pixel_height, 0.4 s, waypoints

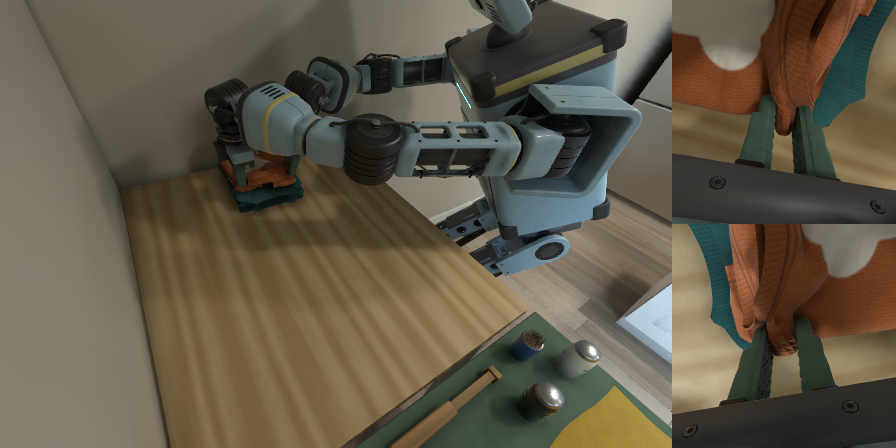R -88 463 710, -18 98 3, -52 -12 85, 20. L -206 464 645, -6 99 12, 52 13 -84, 15. Base. Camera 536, 5 68 73, 100 -8 0

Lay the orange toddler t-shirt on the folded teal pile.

R289167073501500500524 L239179072501500501514 B500500500
